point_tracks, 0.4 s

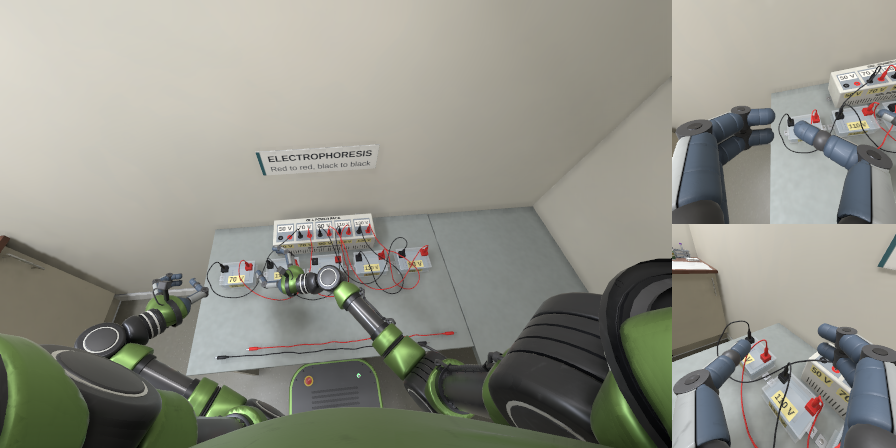R -219 124 822, -75 -41 52, 58 -78 23, 74, tips 0 -46 145, 12 45 146, -12 45 146. L -412 151 697, -13 -45 88, 96 17 23, 18, tips 0 18 130, 12 -17 131, -12 -17 131. Base. Camera 1830, 0 -55 -84
0: (292.2, 280.3, 0.760)
1: (258.4, 272.9, 0.811)
2: (277.0, 249.5, 0.833)
3: (0.000, -0.046, 0.145)
4: (0.012, 0.045, 0.146)
5: (-0.012, 0.045, 0.146)
10: (166.2, 310.3, 0.591)
11: (193.7, 278.4, 0.702)
12: (178.6, 276.8, 0.693)
13: (0.000, 0.018, 0.130)
14: (0.012, -0.017, 0.131)
15: (-0.012, -0.017, 0.131)
base: (0.000, 0.000, 0.000)

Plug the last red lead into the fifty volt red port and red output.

0: (327.2, 287.2, 0.776)
1: (294.5, 285.1, 0.841)
2: (308.4, 260.1, 0.860)
3: (0.000, -0.046, 0.146)
10: (183.0, 312.3, 0.628)
11: (209.5, 287.2, 0.745)
12: (196.2, 282.9, 0.737)
14: (0.012, -0.017, 0.130)
15: (-0.012, -0.017, 0.130)
